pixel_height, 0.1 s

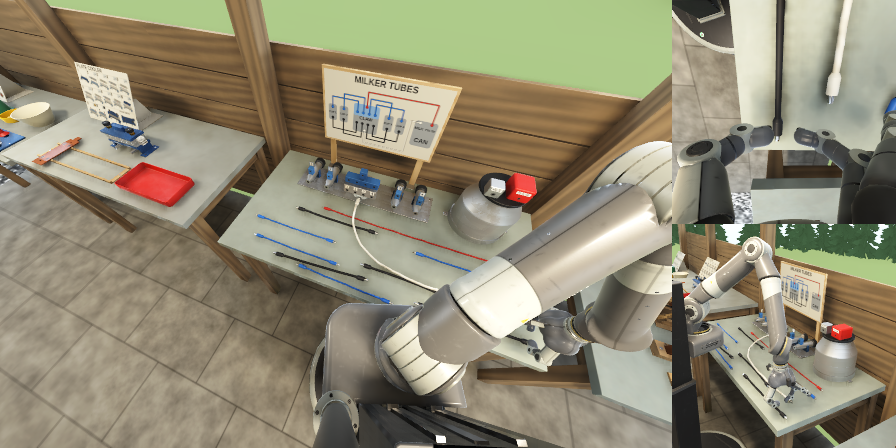R 630 808 105, 6 100 5, 35 -7 94, 24, tips 0 -25 158, 30 124 157, 0 23 160, -30 124 157. Base. Head 2 56. Camera 864, 0 83 56, 100 0 0

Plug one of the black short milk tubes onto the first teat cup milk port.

R531337049500501498501t500500499i500500500m500500500r500500500 B500500500 E500500
